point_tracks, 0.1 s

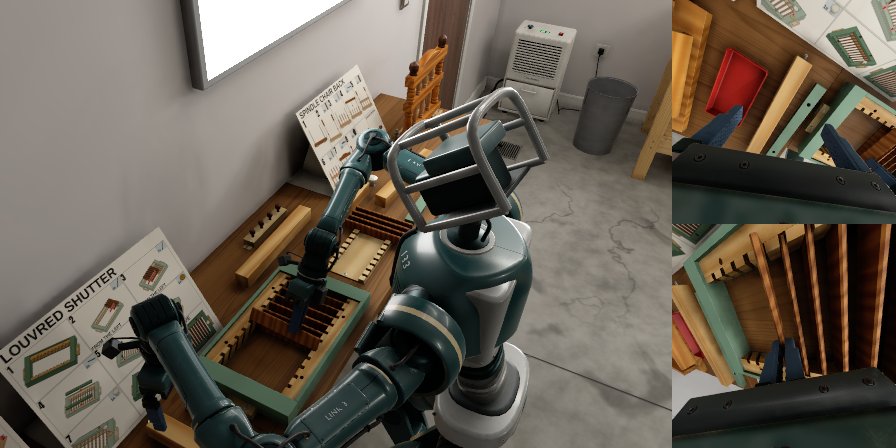R -95 239 1315, -29 93 21, 38 -8 92, 6. L -291 309 1024, -3 78 63, 21 -61 76, 110. Base. Camera 1075, 3 -78 -63
0: (308.7, 278.7, 1.290)
1: (291.5, 327.5, 1.303)
2: (296.5, 324.7, 1.327)
10: (162.8, 352.1, 0.948)
11: (188.2, 365.2, 1.073)
12: (157.5, 426.1, 0.974)
base: (0.000, 0.000, 0.000)

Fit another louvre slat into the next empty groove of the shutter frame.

0: (306.4, 283.4, 1.294)
1: (290.7, 332.1, 1.308)
2: (294.6, 329.9, 1.327)
10: (162.9, 352.1, 0.948)
11: (188.2, 365.2, 1.073)
12: (157.6, 426.1, 0.974)
